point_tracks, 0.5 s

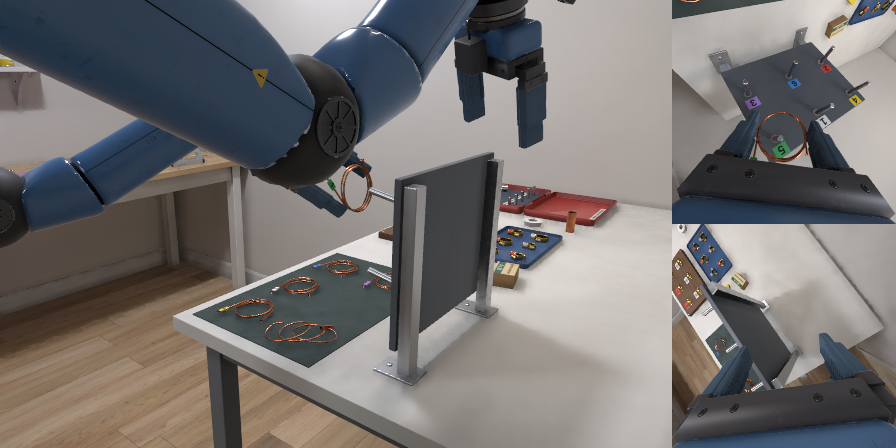R 203 -127 646, 23 79 57, 42 45 -79, 94. L 20 -53 774, 82 55 11, 48 -79 39, 67. Camera 1227, 0 -96 -29
0: (494.2, 22.4, 0.579)
1: (470.8, 108.0, 0.692)
2: (532.7, 134.9, 0.601)
10: (280.5, 140.9, 0.761)
11: (361.9, 165.4, 0.791)
12: (334.3, 210.3, 0.758)

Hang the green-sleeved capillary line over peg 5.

10: (294.2, 147.6, 0.749)
11: (375.4, 174.1, 0.777)
12: (349.7, 216.6, 0.745)
